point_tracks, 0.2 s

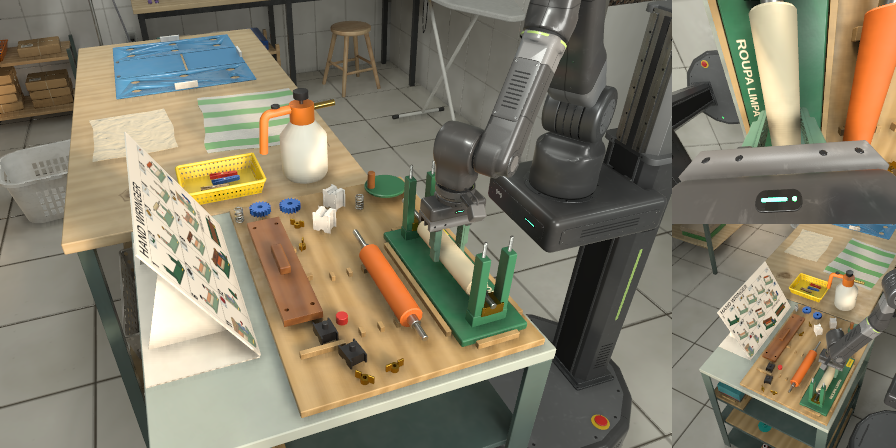R 213 52 1085, 1 82 57, -94 20 -26, 42. Base. Camera 741, -2 -82 -57
0: (452.8, 197.3, 1.016)
1: (460.4, 247.0, 1.093)
2: (431.7, 253.7, 1.077)
base: (0.000, 0.000, 0.000)

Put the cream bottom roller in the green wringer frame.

0: (452.2, 197.8, 1.018)
1: (462.8, 246.9, 1.095)
2: (429.4, 254.9, 1.076)
